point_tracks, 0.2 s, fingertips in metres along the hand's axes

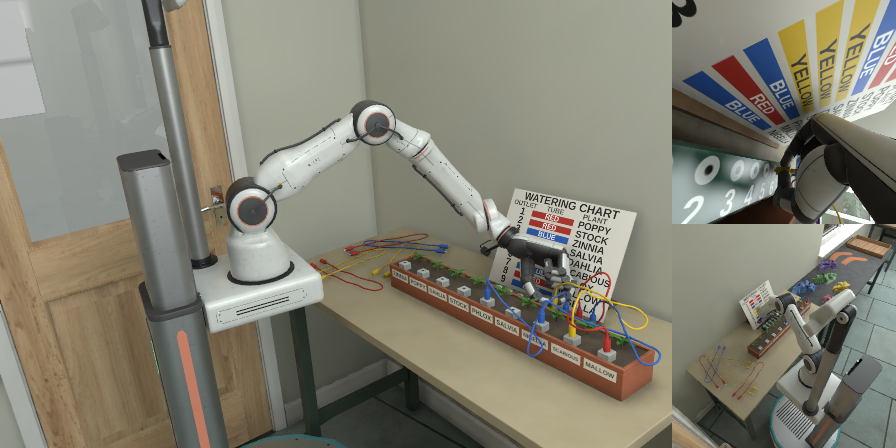R 553 203 1421, 8 88 -46, 99 -10 -1, 0, tips 22 52 155, 26 79 158, 9 64 89, -14 61 79, -31 59 72. Base. Camera 1558, -10 -94 -33
0: (542.4, 260.0, 1.476)
1: (550.6, 303.9, 1.421)
2: (558.5, 303.1, 1.421)
3 thumb: (0.022, 0.052, 0.155)
4 index: (0.026, 0.079, 0.158)
5 middle: (0.009, 0.064, 0.089)
6 ring: (-0.014, 0.061, 0.079)
7 little: (-0.031, 0.059, 0.072)
base: (0.000, 0.000, 0.000)

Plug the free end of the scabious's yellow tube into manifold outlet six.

0: (541.2, 262.8, 1.481)
1: (549.0, 306.7, 1.427)
2: (556.9, 305.9, 1.427)
3 thumb: (0.029, 0.079, 0.139)
4 index: (0.032, 0.051, 0.137)
7 little: (-0.031, 0.060, 0.072)
